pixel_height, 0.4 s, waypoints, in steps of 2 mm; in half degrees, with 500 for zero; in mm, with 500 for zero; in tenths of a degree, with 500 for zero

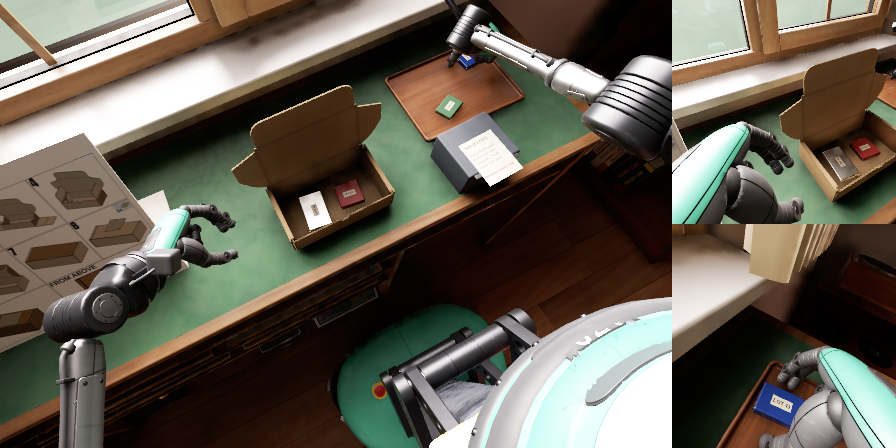R 272 675 682, -13 95 28, 85 -4 52, 58, tips 15 10 125, 24 83 125, 7 84 125, -10 40 66, -21 39 60. L -194 531 184, 51 85 16, 29 0 -96, 33, tips 15 -22 124, 24 -71 125, 6 -71 125, -10 -40 66, -21 -40 59. Base. Camera 1476, -4 93 36, 100 5 0

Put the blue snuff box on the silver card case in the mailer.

R464055400500500500487t500505500i500491500m500492500r500500500l501500500 L226238473500500500499t500500500i500500500m500500500r500500500l500500500 B500500500
